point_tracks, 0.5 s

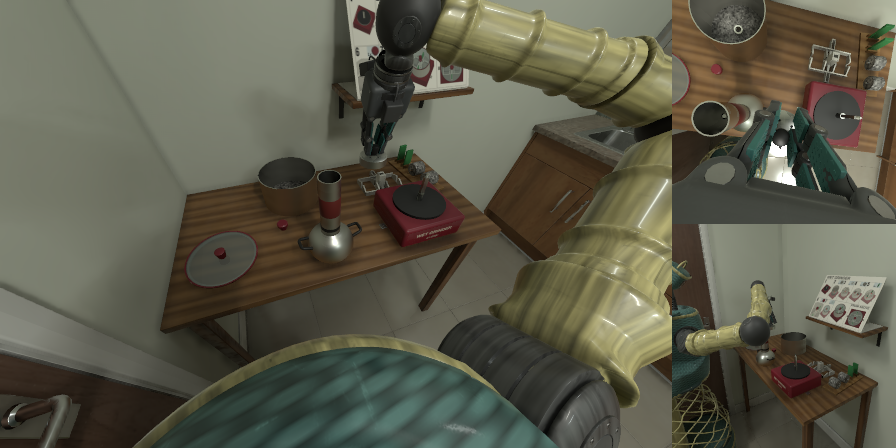R 87 -193 524, -5 42 91, 98 -15 13, 19. Camera 601, 0 -69 -72
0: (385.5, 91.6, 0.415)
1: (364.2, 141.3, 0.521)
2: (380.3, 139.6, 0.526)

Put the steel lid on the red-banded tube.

0: (332.0, 95.5, 0.402)
1: (322.8, 145.0, 0.509)
2: (335.7, 143.8, 0.513)
